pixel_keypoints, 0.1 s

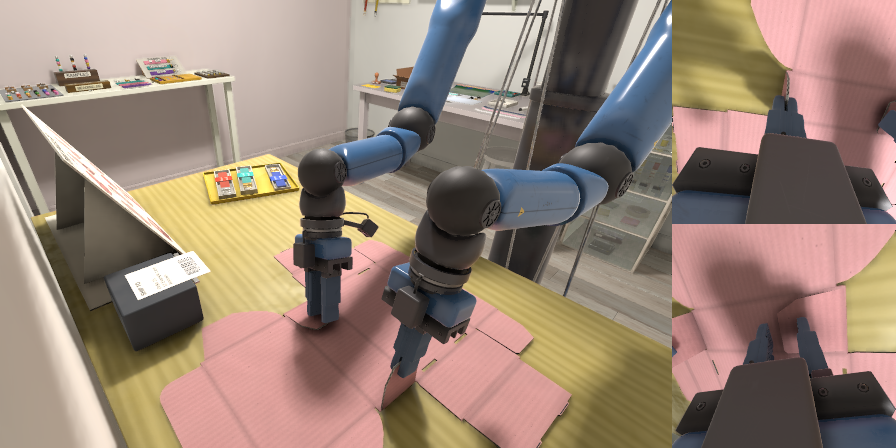R -22 141 614, 0 99 10, -61 -8 79, 30. L 89 179 485, -21 91 35, -65 -40 65, 2. Base. Camera 467, 2 -86 -51

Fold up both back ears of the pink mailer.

R486525504 L596587500553687519582724481 B500500500
